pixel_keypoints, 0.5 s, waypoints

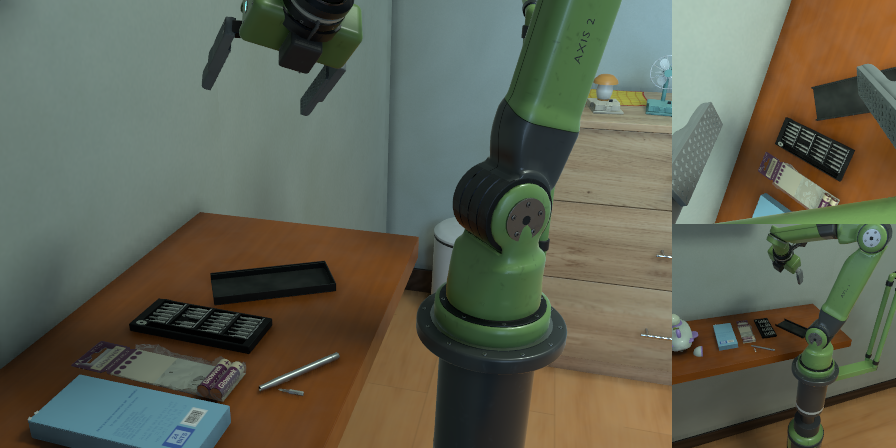R -83 -149 751, -44 41 80, 90 18 40, 104. Camera 431, -1 -92 -39

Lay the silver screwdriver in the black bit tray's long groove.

R477271480424401494480430429
